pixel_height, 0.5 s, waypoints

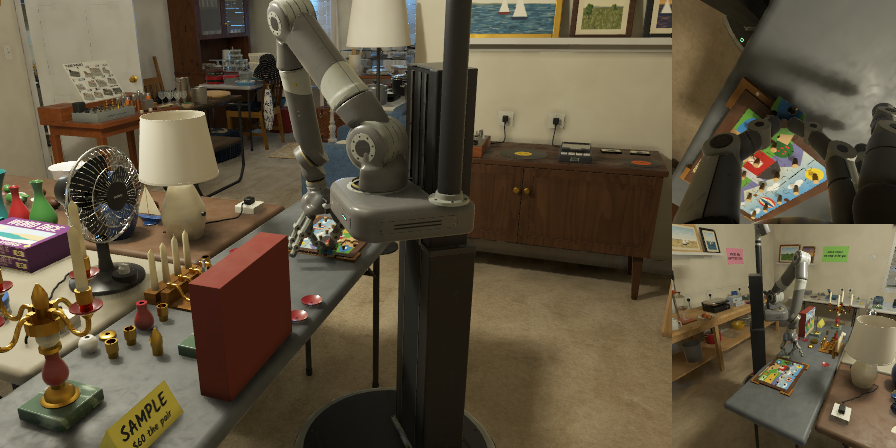R -40 662 1675, 14 99 4, -96 15 -25, 7, tips 0 -16 176, 30 113 166, 0 14 178, -30 110 168. Base. Camera 722, -1 34 94, 100 2 0

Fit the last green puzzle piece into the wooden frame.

R343227077475510511493t500504499i500494504m500495498r500495503 B500500500
